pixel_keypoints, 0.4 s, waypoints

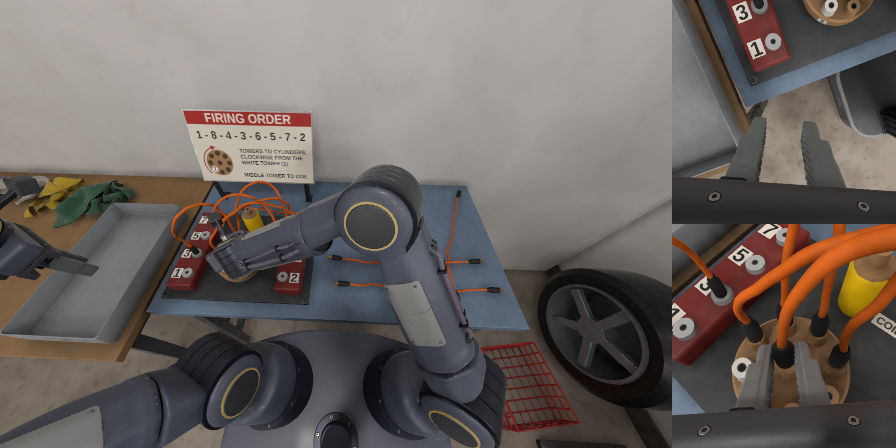R -302 68 640, -48 2 88, 74 -53 42, 16. L -485 79 427, 9 45 89, 88 38 -28, 28. Base. Head 3 53. Camera 701, 0 -60 -80

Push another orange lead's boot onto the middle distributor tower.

R397539511391537514398531504 L156524499 B500500500
